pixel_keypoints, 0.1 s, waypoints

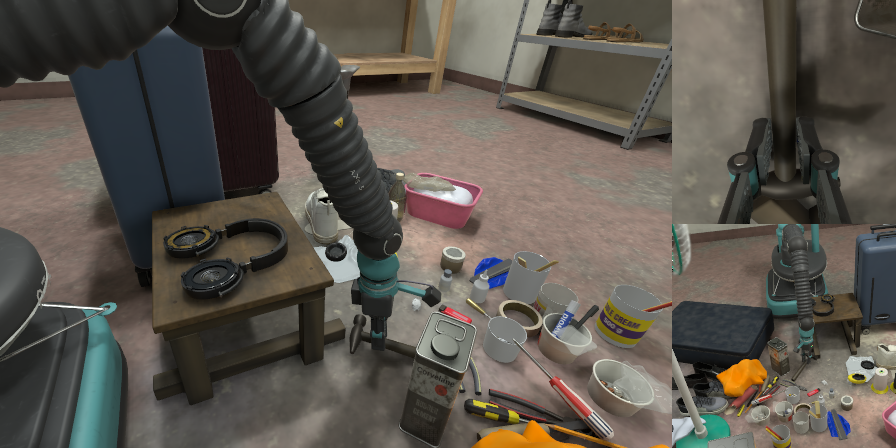R 84 218 684, 7 86 50, -23 51 -83, 19. Camera 585, 3 -85 -53

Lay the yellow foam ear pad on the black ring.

R540599505541663493541675516
